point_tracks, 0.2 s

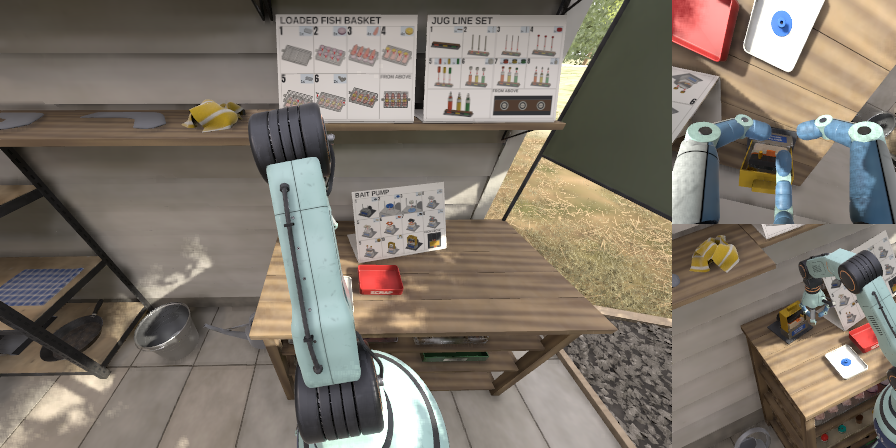R -64 37 821, 0 80 60, -100 -6 7, 32, tips 0 -24 132, 21 12 132, -21 12 132. Base. Head -90 38. Camera 718, 0 -79 -61
0: (315.9, 205.5, 0.749)
1: (324.6, 233.5, 0.819)
2: (310.6, 232.7, 0.823)
3: (0.000, -0.024, 0.132)
4: (0.021, 0.012, 0.132)
5: (-0.021, 0.012, 0.132)
base: (0.000, 0.000, 0.000)
head: (-1.567, 0.655)

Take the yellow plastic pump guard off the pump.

0: (314.6, 199.5, 0.791)
1: (322.9, 226.8, 0.861)
2: (309.8, 225.4, 0.867)
4: (0.022, 0.012, 0.133)
5: (-0.022, 0.012, 0.133)
